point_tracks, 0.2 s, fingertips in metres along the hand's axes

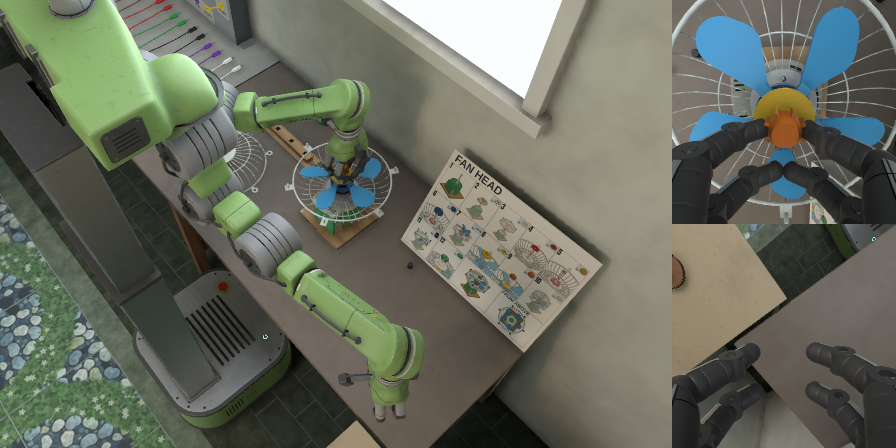R 94 335 1140, 0 53 85, -12 -84 53, 36, tips 19 -26 147, 18 26 146, -18 26 147, -18 -26 147. L 27 -128 1431, 1 53 85, 78 -53 32, 22, tips 18 19 147, 18 -19 146, -18 -8 142, -18 7 142. Base. Camera 1350, 0 -54 -84
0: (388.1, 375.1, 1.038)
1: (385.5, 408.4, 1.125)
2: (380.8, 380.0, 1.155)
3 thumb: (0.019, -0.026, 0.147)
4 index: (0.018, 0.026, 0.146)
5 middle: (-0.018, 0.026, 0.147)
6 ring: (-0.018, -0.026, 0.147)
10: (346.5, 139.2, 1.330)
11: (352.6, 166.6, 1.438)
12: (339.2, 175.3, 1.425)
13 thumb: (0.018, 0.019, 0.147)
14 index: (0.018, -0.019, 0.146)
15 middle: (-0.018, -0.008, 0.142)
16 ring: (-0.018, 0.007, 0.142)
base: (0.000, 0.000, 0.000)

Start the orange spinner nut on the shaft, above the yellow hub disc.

0: (388.0, 374.9, 1.038)
1: (385.5, 408.3, 1.125)
2: (380.8, 379.9, 1.155)
6 ring: (-0.018, -0.025, 0.147)
10: (343.1, 140.7, 1.329)
11: (348.0, 171.7, 1.432)
12: (337.0, 173.1, 1.430)
13 thumb: (0.018, 0.009, 0.143)
14 index: (0.017, -0.007, 0.142)
15 middle: (-0.018, -0.007, 0.142)
16 ring: (-0.018, 0.006, 0.142)
